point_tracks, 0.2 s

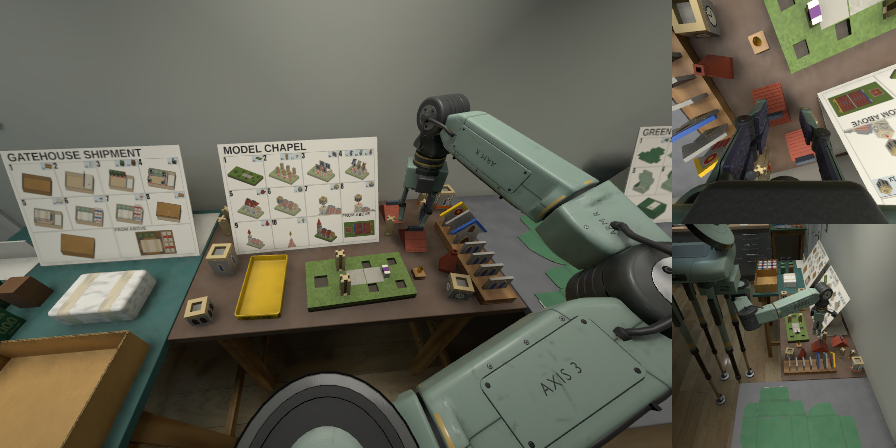R 199 -23 586, 0 74 67, -97 -18 19, 40. Base. Head -5 43. Camera 1345, 0 -73 -68
0: (423.4, 173.6, 0.506)
1: (423.1, 216.4, 0.580)
2: (399.3, 212.4, 0.592)
base: (0.000, 0.000, 0.000)
head: (-0.089, 0.746)

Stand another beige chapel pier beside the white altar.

0: (431.6, 159.3, 0.531)
1: (430.4, 202.9, 0.602)
2: (407.8, 197.4, 0.621)
